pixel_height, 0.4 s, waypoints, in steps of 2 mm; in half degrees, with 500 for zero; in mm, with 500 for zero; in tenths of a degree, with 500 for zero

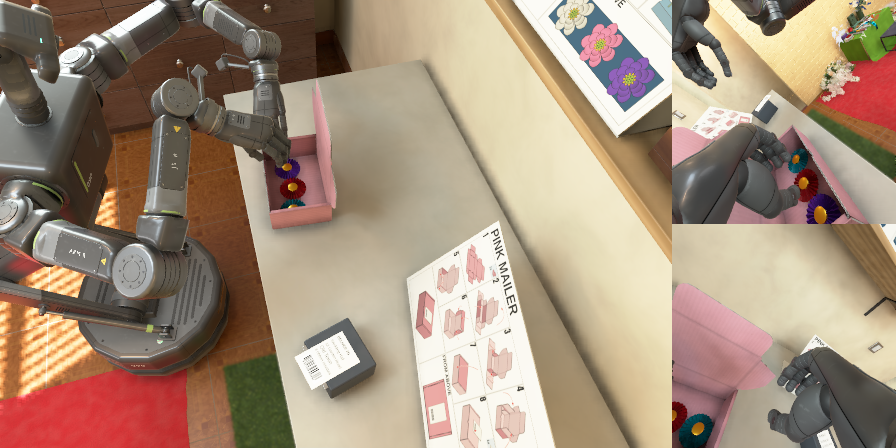R -132 780 654, 26 97 0, 97 -26 1, 32, tips 15 23 124, 21 70 125, 4 70 125, -13 71 122, -27 74 109. L -165 932 834, 10 97 -22, -4 23 97, 32, tips 15 -23 124, 21 -71 125, 4 -70 125, -12 -71 122, -27 -73 109. Base. Camera 1878, 1 85 53, 100 -1 0

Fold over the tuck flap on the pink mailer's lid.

R270153549500500500499t500500500i500500500m500500500r500500500l500500500 L269137473500500500499t500500500i500500501m500500500r500500500l500500500 B493456589
